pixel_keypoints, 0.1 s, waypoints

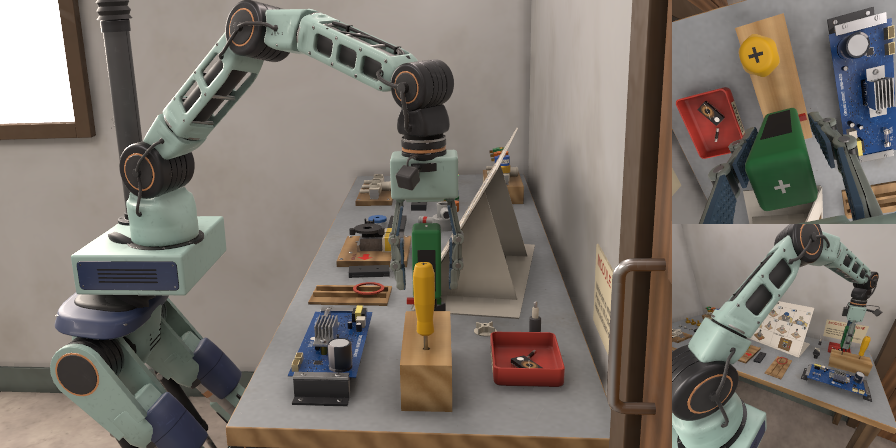R 136 75 1181, 5 96 27, -99 2 13, 64. Base. Camera 556, -5 -96 -28

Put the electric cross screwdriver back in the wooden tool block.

R587457500619573500559573500 B500500500
